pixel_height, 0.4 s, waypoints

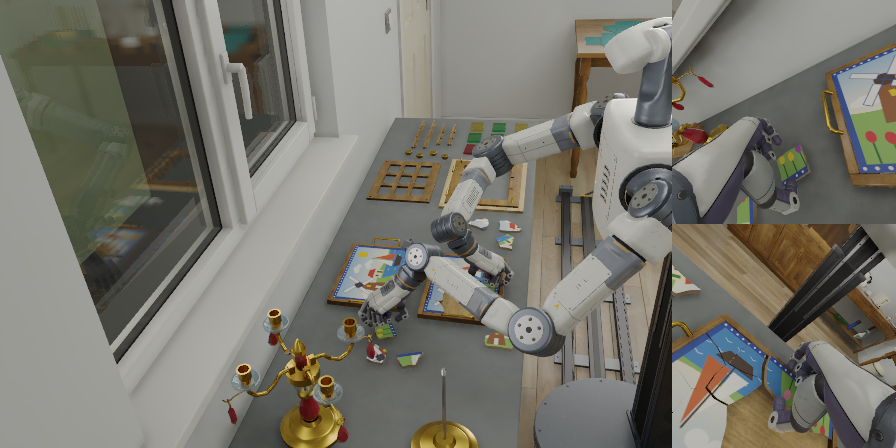R 308 1104 1391, 0 100 -1, 98 0 -19, 27, tips 16 19 107, 16 77 108, 6 45 63, -10 42 56, -22 42 51. L 19 1094 1262, 0 100 0, 99 0 15, 36, tips 15 -12 112, 15 -82 113, 6 -44 74, -10 -40 66, -21 -39 60. Base. Camera 1126, -5 53 85, 100 9 0

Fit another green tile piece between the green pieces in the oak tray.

R488285022500500500485t500511496i502486496m500499501r499499501l501499501 L383323028500499500500t500500500i500500500m500500500r500500500l500500500 B500500500
